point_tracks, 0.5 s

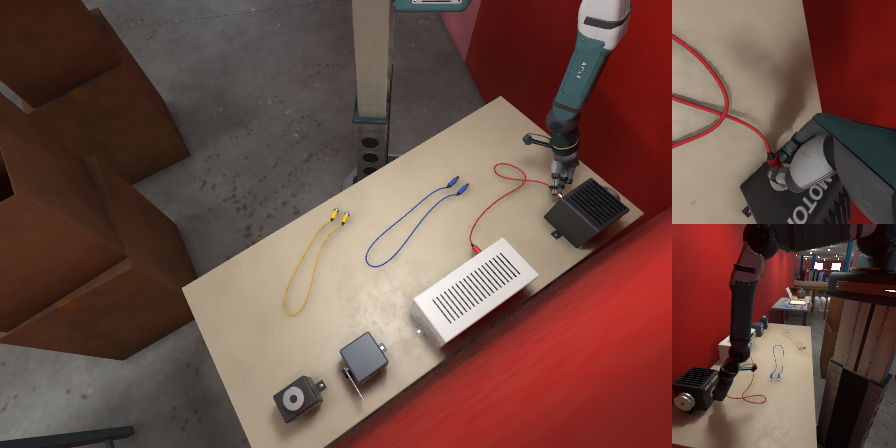R 666 -101 1078, -4 94 33, 82 -16 55, 4, tips 16 33 124, 16 58 125, 7 45 64. Base. Camera 1844, -10 -43 -90
0: (567.3, 149.0, 1.038)
1: (555.1, 189.8, 1.071)
2: (558.9, 189.0, 1.084)
3: (0.016, 0.033, 0.124)
4: (0.016, 0.058, 0.125)
5: (0.007, 0.045, 0.064)
base: (0.000, 0.000, 0.000)

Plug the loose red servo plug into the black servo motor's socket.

0: (573.0, 154.1, 1.028)
1: (561.0, 195.2, 1.062)
2: (564.2, 194.5, 1.073)
3: (0.018, 0.060, 0.114)
4: (0.021, 0.033, 0.114)
5: (0.007, 0.045, 0.063)
